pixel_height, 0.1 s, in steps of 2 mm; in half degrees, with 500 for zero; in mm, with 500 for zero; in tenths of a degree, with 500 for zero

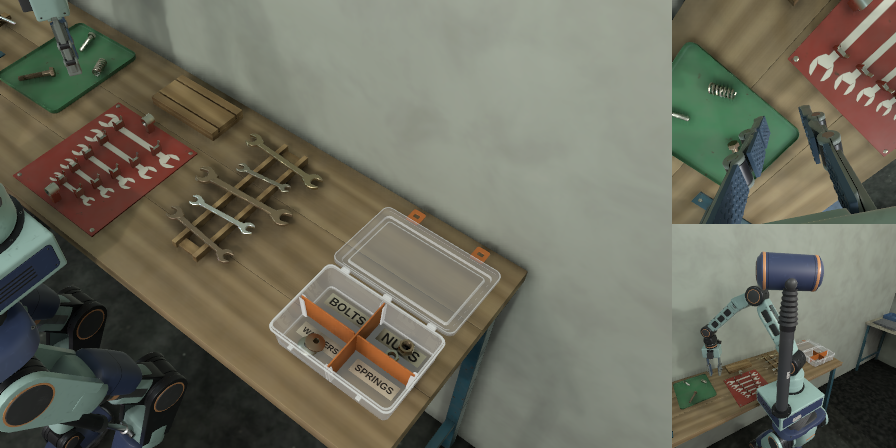R -535 929 1157, 1 100 -1, 34 -1 -94, 40. Base. Camera 1851, 0 79 62, 100 0 0

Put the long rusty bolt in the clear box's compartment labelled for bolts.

R054046460500504501500
